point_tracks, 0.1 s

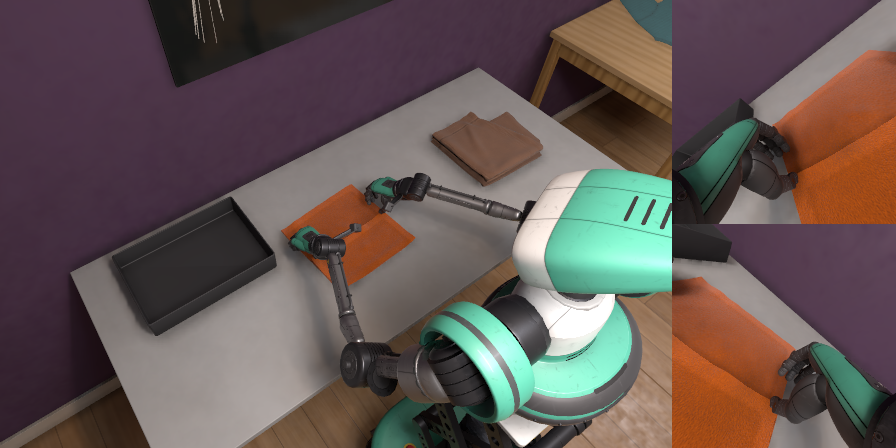R 127 -58 1592, -12 54 83, -69 -65 32, 32, tips 15 23 124, 21 70 126, 4 70 125, -13 71 121, -27 73 109. L -75 76 1498, -5 50 87, 60 71 -37, 32, tips 15 -23 125, 21 -70 125, 4 -70 126, -13 -71 121, -28 -73 109. Base. Camera 1279, 0 -60 -80
0: (382.3, 181.7, 1.492)
1: (380.7, 209.9, 1.584)
2: (369.1, 199.4, 1.600)
3: (0.015, 0.023, 0.124)
4: (0.021, 0.070, 0.126)
5: (0.004, 0.070, 0.125)
6: (-0.013, 0.071, 0.121)
7: (-0.027, 0.073, 0.109)
10: (310.2, 229.0, 1.394)
11: (315.1, 254.9, 1.488)
12: (305.0, 242.3, 1.507)
13: (0.015, -0.023, 0.125)
14: (0.021, -0.070, 0.125)
15: (0.004, -0.070, 0.126)
16: (-0.013, -0.071, 0.121)
17: (-0.028, -0.073, 0.109)
base: (0.000, 0.000, 0.000)

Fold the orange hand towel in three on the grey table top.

0: (380.4, 175.4, 1.483)
1: (379.3, 204.4, 1.574)
2: (367.6, 194.1, 1.592)
10: (308.4, 222.2, 1.386)
11: (313.7, 249.1, 1.479)
12: (303.6, 236.6, 1.499)
